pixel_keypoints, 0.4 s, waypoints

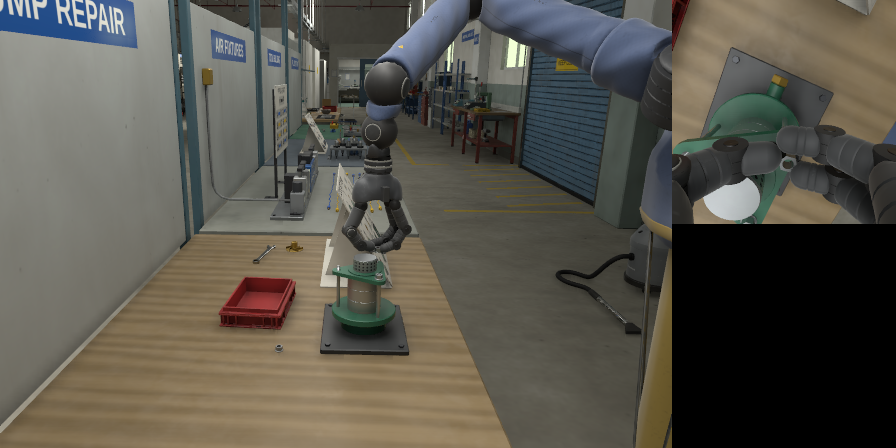R 87 59 1156, -1 96 27, 95 -8 31, 1, tips 0 -14 158, 15 4 157, -15 16 161. Base. Camera 540, 1 -96 -27

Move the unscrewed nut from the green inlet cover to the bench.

R540444491536523491541523489t500505497i500501500m500493497 B500500500
